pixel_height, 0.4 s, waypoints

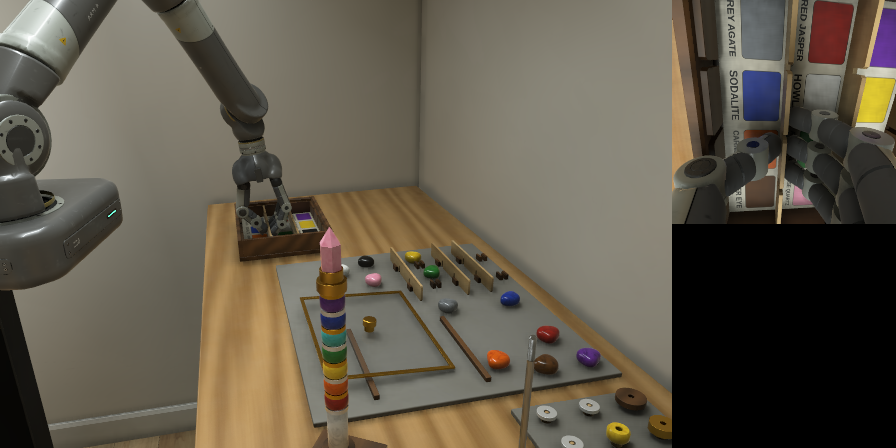R -176 447 1230, 11 99 1, 97 -11 21, 1, tips 0 -14 176, 30 11 178, 0 10 178, -30 10 178. Base. Camera 486, -1 35 94, 100 3 0

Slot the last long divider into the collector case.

R267223038501500500507t500498500i500504500m500504500r500504500 B501500500
